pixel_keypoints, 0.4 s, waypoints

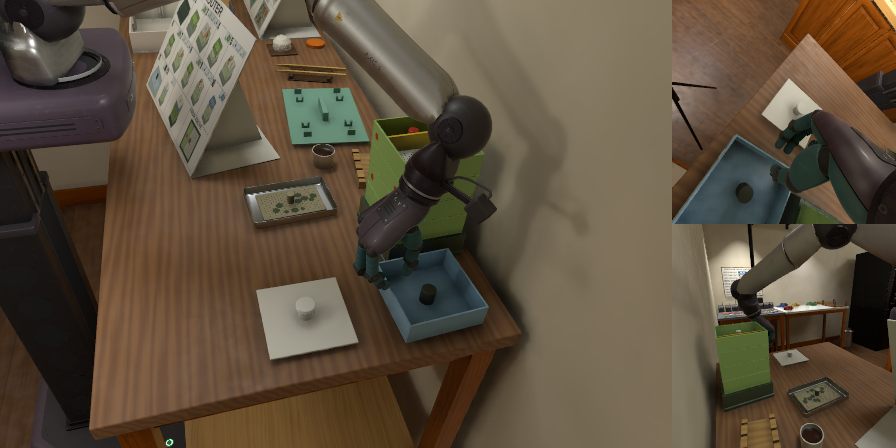R 85 72 740, 17 68 71, -93 35 -11, 22, tips 15 28 124, 24 65 125, 6 66 125, -10 41 65, -21 40 59. Base. Camera 625, 6 -74 -67

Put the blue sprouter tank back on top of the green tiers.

R548503509571576508541593508t500500500i500500500m500500500r500500499l500500500
